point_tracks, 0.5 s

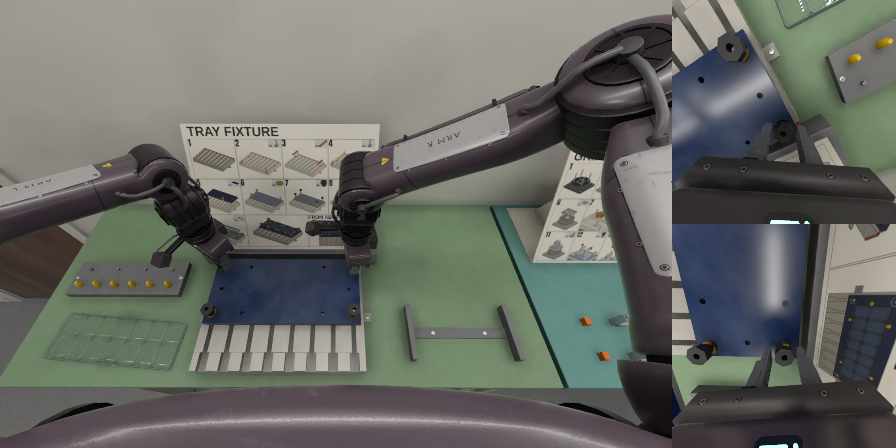R 40 91 661, 0 59 81, -11 -80 58, 34. L -278 89 662, 0 59 81, -83 -45 32, 34. Base. Head 0 54. Camera 672, 0 -58 -81
0: (354.8, 233.0, 0.564)
1: (353.5, 271.2, 0.645)
2: (350.2, 251.2, 0.677)
10: (199.7, 231.8, 0.565)
11: (211.6, 254.6, 0.671)
12: (227.3, 265.6, 0.653)
base: (0.000, 0.000, 0.000)
head: (0.000, 0.943)

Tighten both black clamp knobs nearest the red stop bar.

0: (354.7, 232.6, 0.564)
1: (354.6, 263.6, 0.657)
2: (349.4, 257.6, 0.666)
10: (199.9, 231.4, 0.565)
11: (215.7, 259.4, 0.663)
12: (223.9, 259.9, 0.662)
